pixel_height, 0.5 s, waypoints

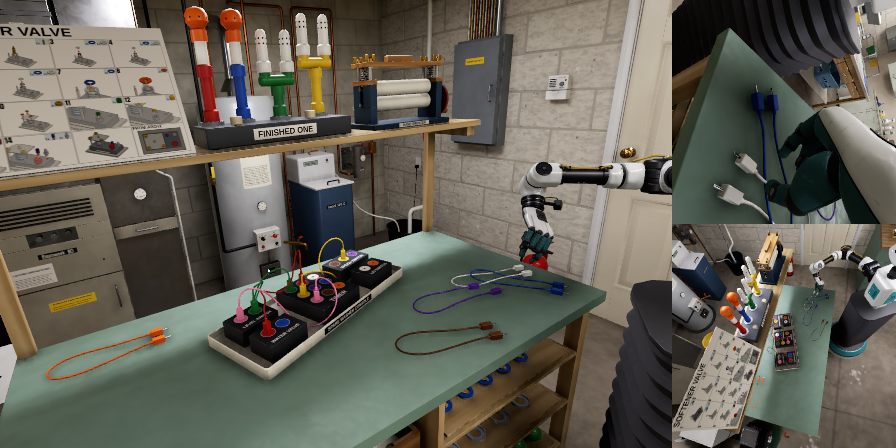R 538 483 1027, -42 91 -7, 17 0 -99, 16, tips 15 25 124, 15 68 125, 7 43 74, -10 40 66, -21 39 59. Base. Camera 547, -2 32 95, 100 6 0

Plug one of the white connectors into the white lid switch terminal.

R526270016500502500501t500500501i500500500m500500500r500500500l500500500 B500500500
